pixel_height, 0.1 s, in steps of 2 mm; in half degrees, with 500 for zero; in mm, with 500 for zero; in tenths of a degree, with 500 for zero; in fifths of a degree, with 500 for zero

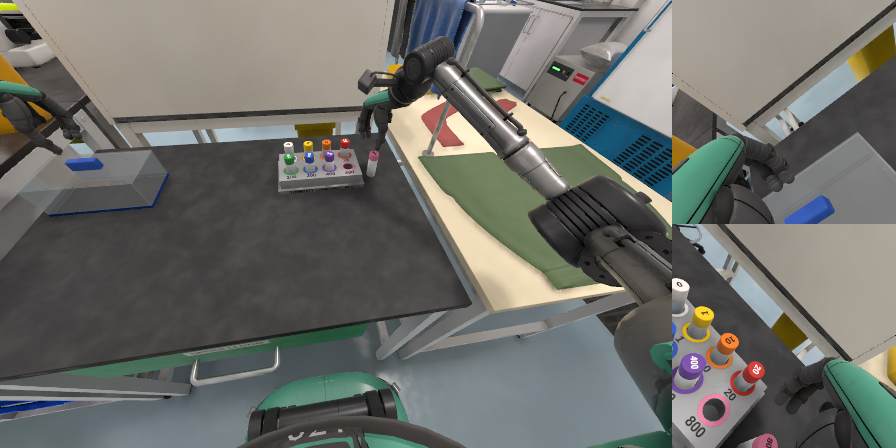R 99 314 528, 0 100 0, -39 0 92, 43, tips 15 18 124, 24 76 126, 6 76 125, -10 40 66, -21 39 60. L -566 271 428, 1 100 1, 15 1 -99, 39, tips 15 -20 124, 24 -74 125, 7 -74 125, -10 -41 66, -21 -39 59. Base. Head -8 42. Camera 1249, 2 78 62, 100 -2 0

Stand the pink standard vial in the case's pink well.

R375142462500500500500t500500500i500499499m500500500r500500500l500500500 L061139489500500500501t500500500i500500500m500500500r500500500l500500500 B500500500
